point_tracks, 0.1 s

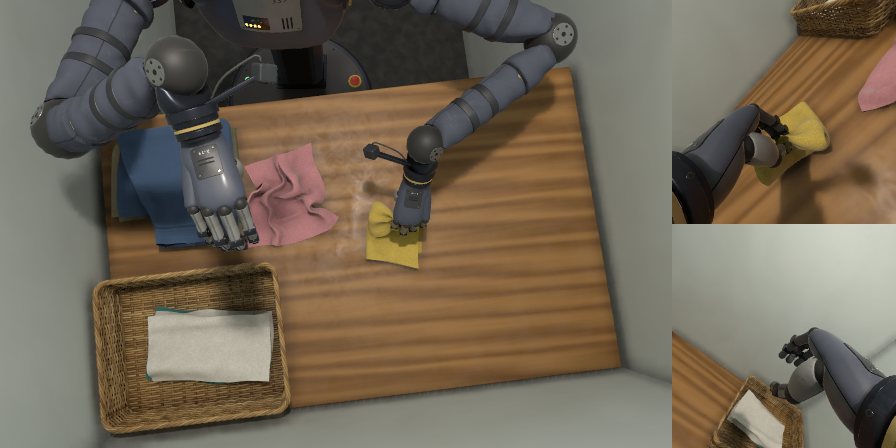R -127 -3 690, 13 56 82, 24 78 -57, 40, tips 15 19 124, 21 74 126, 4 74 126, -12 75 122, -27 76 109. L 142 -20 1107, -1 16 99, 13 -98 16, 1, tips 17 -46 122, 22 -62 126, 4 -61 126, -12 -55 122, -28 -56 109. Base. Camera 1169, 0 -10 -100
0: (217.0, 165.5, 0.592)
1: (242.4, 204.8, 0.707)
2: (248.1, 237.8, 0.673)
3: (0.015, 0.019, 0.124)
4: (0.021, 0.074, 0.126)
5: (0.004, 0.074, 0.126)
6: (-0.012, 0.075, 0.122)
7: (-0.027, 0.076, 0.109)
10: (405.4, 203.5, 0.988)
11: (397.9, 209.8, 1.108)
12: (396.9, 218.7, 1.105)
13: (0.017, -0.046, 0.122)
14: (0.022, -0.062, 0.126)
15: (0.004, -0.061, 0.126)
16: (-0.012, -0.055, 0.122)
17: (-0.028, -0.056, 0.109)
base: (0.000, 0.000, 0.000)

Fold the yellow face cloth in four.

0: (216.9, 165.7, 0.592)
1: (242.4, 204.9, 0.707)
2: (248.0, 237.9, 0.673)
3: (0.015, 0.019, 0.125)
5: (0.004, 0.075, 0.126)
10: (404.2, 205.2, 0.999)
11: (396.7, 210.5, 1.119)
12: (396.0, 219.0, 1.116)
13: (0.022, -0.080, 0.100)
14: (0.019, -0.035, 0.114)
15: (0.004, -0.048, 0.119)
16: (-0.012, -0.054, 0.121)
